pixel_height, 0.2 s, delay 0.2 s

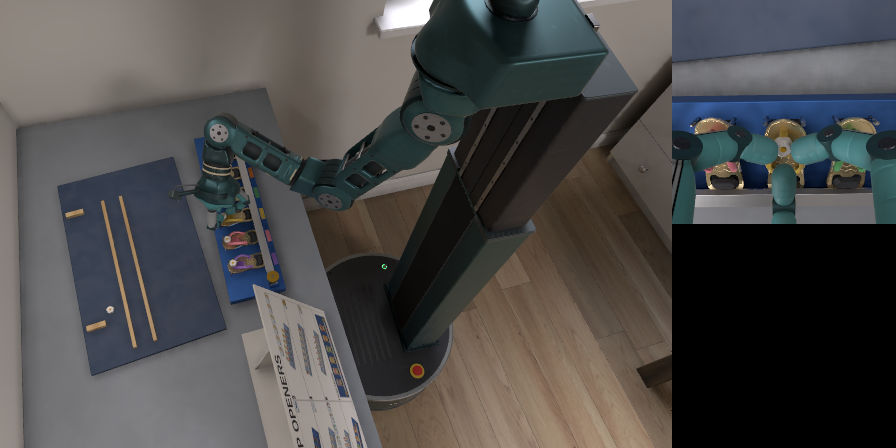R -179 1077 619, 0 100 0, 23 0 97, 13, tips 0 -14 137, 13 8 136, -13 8 136. Base. Camera 1135, 7 87 49, 100 -9 0

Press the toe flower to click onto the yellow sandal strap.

R222214059500500500487t500508500i494497500m506496500 B500500500
